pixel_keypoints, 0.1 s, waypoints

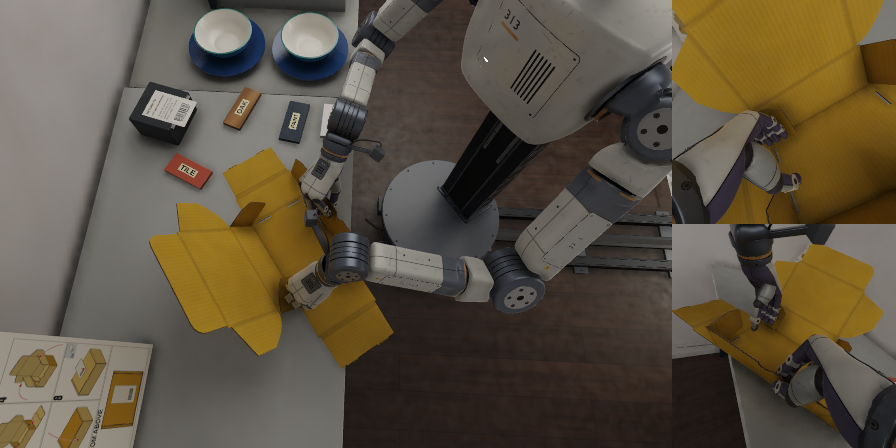R -22 -28 954, 9 63 77, -70 59 -40, 0, tips 16 34 124, 22 47 125, 5 46 123, -13 47 121, -28 49 109. L -57 121 911, 8 8 99, 83 -56 -2, 59, tips 15 -9 124, 21 -82 126, 4 -84 125, -12 -85 122, -27 -87 109. Base. Camera 1728, 1 -33 -95

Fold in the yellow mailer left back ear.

R484431510493480510487488510t503533485i496482491m500495498r500500500l500500500 L471606438495579447463614447t500502500i500496499m500498500r500498500l500498500 B500500500
